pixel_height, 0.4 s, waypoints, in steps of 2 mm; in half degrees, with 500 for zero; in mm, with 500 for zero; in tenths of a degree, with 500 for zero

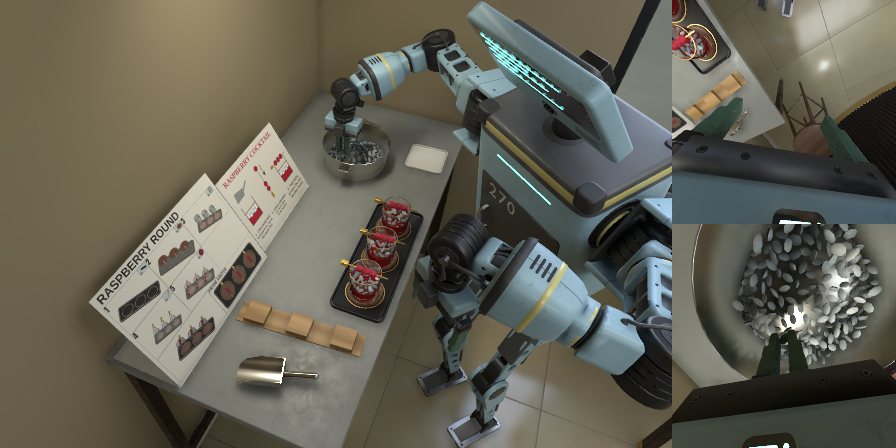R 34 1044 1298, -1 100 -2, 92 0 -40, 12. L 189 782 490, -1 100 0, 42 0 -91, 110. Base. Camera 1970, 1 74 68, 100 -1 0

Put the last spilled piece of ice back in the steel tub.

R342148463500500501512 L434317594500498500500 B500500500
